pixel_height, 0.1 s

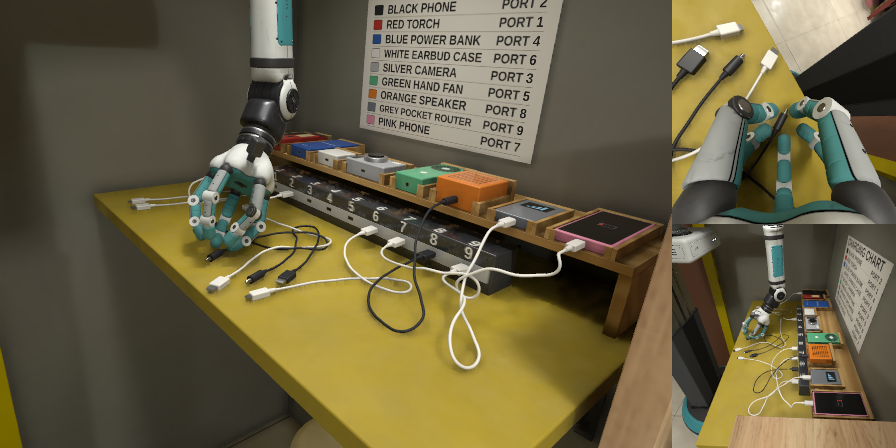R -163 265 657, -24 76 -60, -79 20 58, 33, tips 0 -24 146, 23 -8 146, 14 20 146, -14 20 146, -23 -7 146. Base. Camera 300, 2 34 94, 100 -5 0

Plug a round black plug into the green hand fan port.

R218241026500501500499t500500500i500500500m500500500r500500500l500500500 B500500500
